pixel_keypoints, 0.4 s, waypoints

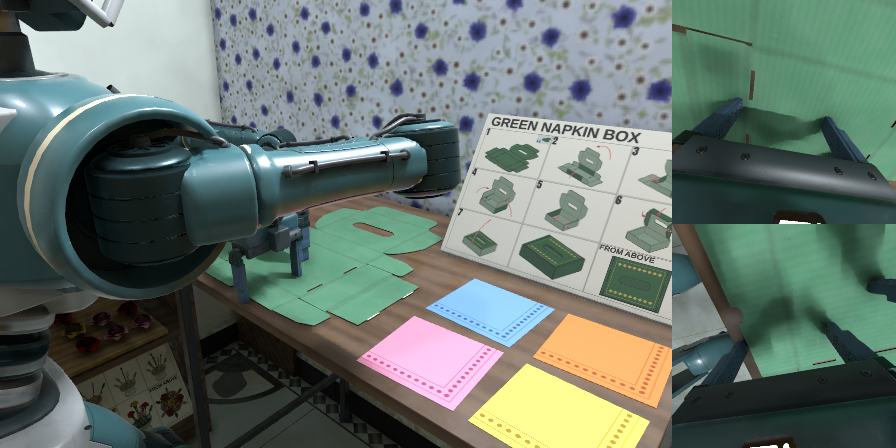R -115 103 852, 4 92 39, 69 -31 66, 110. L -107 46 994, 2 93 38, 71 25 -66, 110. Base. Camera 421, -1 -93 -37

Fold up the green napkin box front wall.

R432490507411605510466561508 L444462506468559506427526509 B500500500
